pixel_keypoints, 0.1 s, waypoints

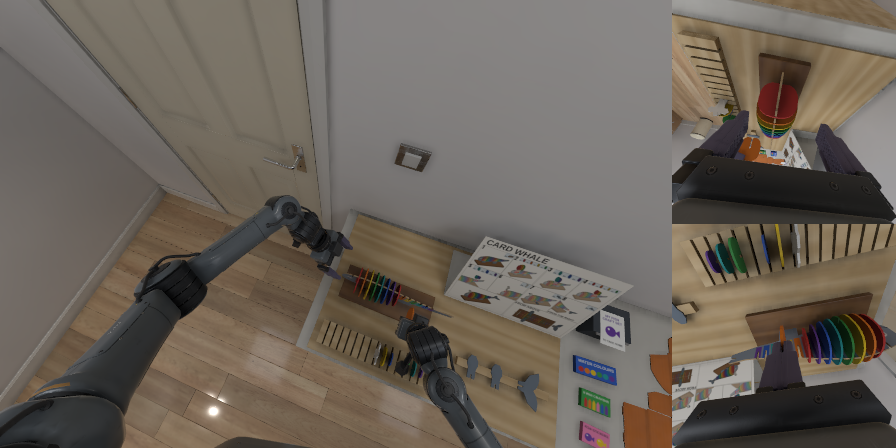R 217 297 777, 10 16 98, -93 -33 14, 3. L 19 118 843, 49 52 70, 38 -85 37, 94. Base. Camera 1041, 0 -39 -92

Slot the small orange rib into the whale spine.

R580621519574614517569612515 L485528500511530500498578501 B500500500
